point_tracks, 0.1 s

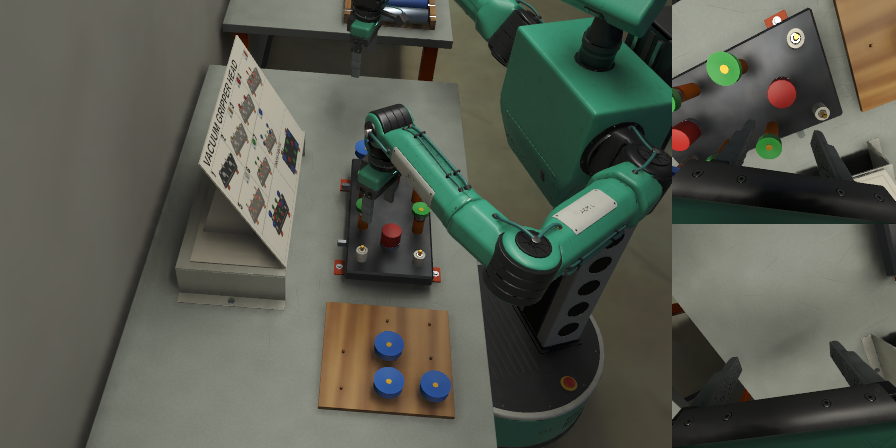R 69 -411 1758, -5 69 72, -36 66 -66, 110. L 87 -36 1445, -6 69 72, -61 55 -58, 69. Base. Camera 1151, 5 -69 -72
0: (366.4, 15.6, 1.671)
1: (370.9, 46.0, 1.801)
2: (353.8, 72.4, 1.716)
10: (383.3, 161.4, 1.359)
11: (364.6, 217.2, 1.419)
12: (389.3, 194.0, 1.471)
base: (0.000, 0.000, 0.000)

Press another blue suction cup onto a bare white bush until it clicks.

0: (366.4, 15.6, 1.672)
1: (370.9, 45.9, 1.801)
2: (353.7, 72.5, 1.716)
10: (386.5, 183.6, 1.322)
11: (367.4, 240.1, 1.383)
12: (392.6, 215.6, 1.434)
